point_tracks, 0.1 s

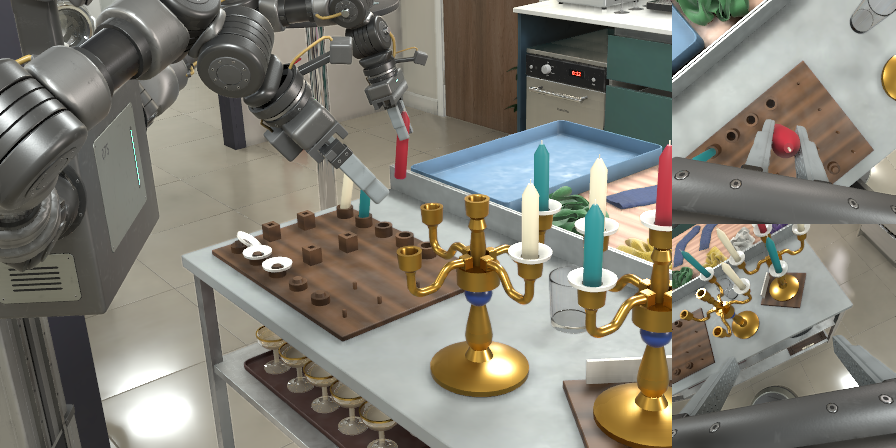R 23 -61 1085, 62 57 54, 36 41 -84, 110. L 143 -193 1926, 38 88 30, -30 42 -86, 24. Camera 889, -7 -92 -39
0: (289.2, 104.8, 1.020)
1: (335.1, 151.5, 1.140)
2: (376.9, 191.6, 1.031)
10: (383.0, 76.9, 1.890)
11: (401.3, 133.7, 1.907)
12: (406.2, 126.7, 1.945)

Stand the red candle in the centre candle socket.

0: (288.8, 105.1, 1.020)
1: (334.8, 151.7, 1.139)
2: (376.6, 191.9, 1.030)
10: (388.8, 69.7, 1.836)
11: (409.0, 126.5, 1.860)
12: (411.5, 123.4, 1.878)
